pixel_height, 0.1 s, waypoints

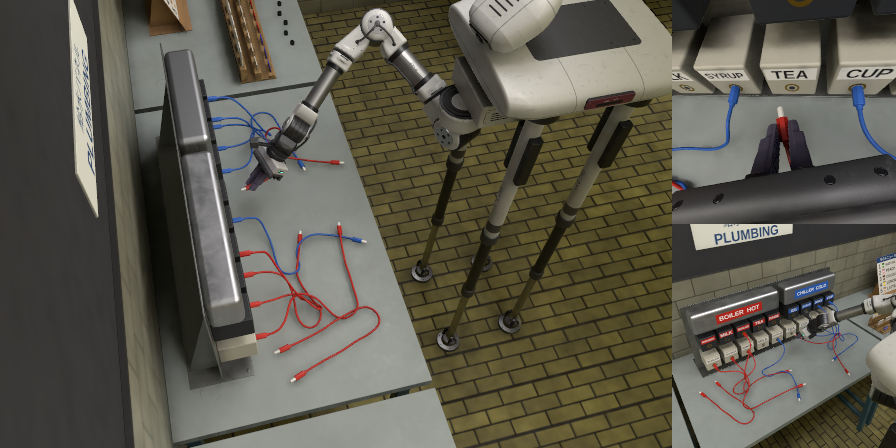R -208 1530 1207, -59 75 -31, -48 -2 88, 12. Base. Camera 1640, 2 82 57, 100 -3 0

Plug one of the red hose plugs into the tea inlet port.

R249185104500513501488 B500500500
